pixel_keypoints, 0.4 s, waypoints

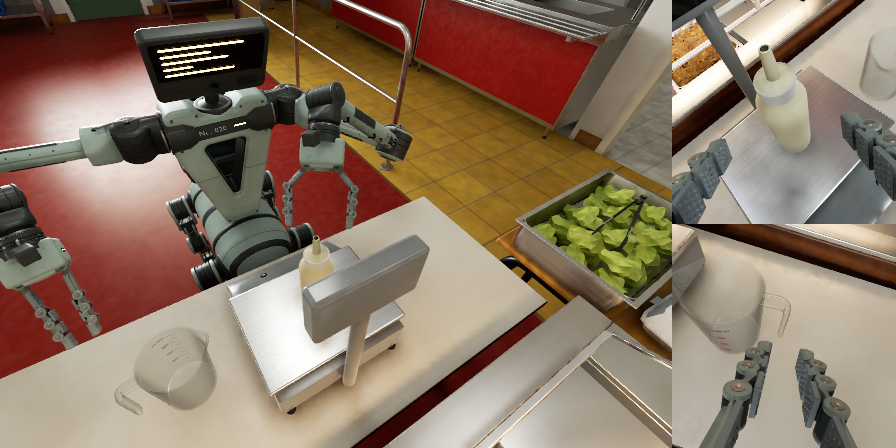R -443 184 561, 43 89 16, -78 45 -43, 26. L -32 0 625, -5 100 -2, -100 -5 0, 102. Camera 1460, 4 -69 -72

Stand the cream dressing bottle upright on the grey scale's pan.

L486372500452462501515467501
